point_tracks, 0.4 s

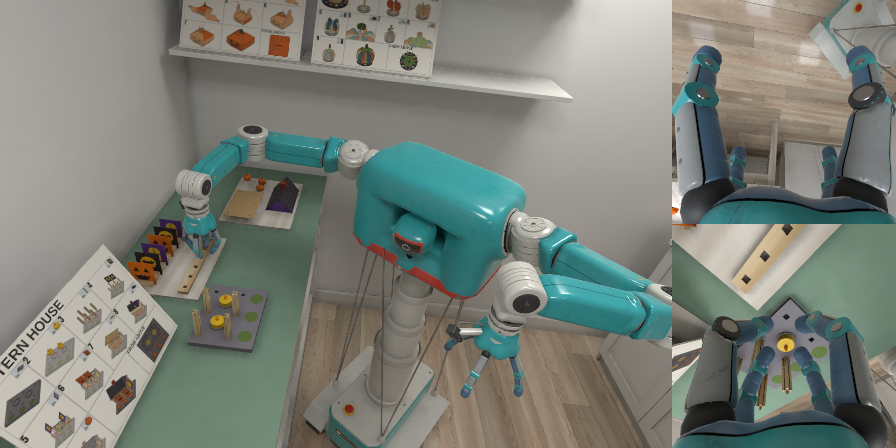R -378 71 1190, -8 80 59, 99 10 -1, 32, tips 0 -22 123, 23 0 123, 0 23 123, -22 0 123. L 285 280 816, -10 81 58, -76 -43 48, 126, tips 0 73 123, 73 0 123, 0 -73 123, -73 0 123. Base. Camera 934, 10 -81 -58
0: (197.3, 213.7, 1.119)
1: (193.1, 247.1, 1.190)
2: (211.2, 249.0, 1.190)
3: (0.000, -0.022, 0.123)
4: (0.023, 0.000, 0.123)
5: (0.000, 0.023, 0.123)
6: (-0.022, 0.000, 0.123)
10: (501.0, 325.3, 0.747)
11: (447.7, 345.0, 0.851)
12: (517.4, 390.0, 0.780)
13: (0.000, 0.073, 0.123)
14: (0.073, 0.000, 0.123)
15: (0.000, -0.073, 0.123)
16: (-0.073, 0.000, 0.123)
base: (0.000, 0.000, 0.000)

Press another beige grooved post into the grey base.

0: (197.3, 193.8, 1.195)
1: (193.0, 226.5, 1.265)
2: (209.8, 228.4, 1.265)
5: (0.000, 0.023, 0.122)
6: (-0.023, 0.000, 0.123)
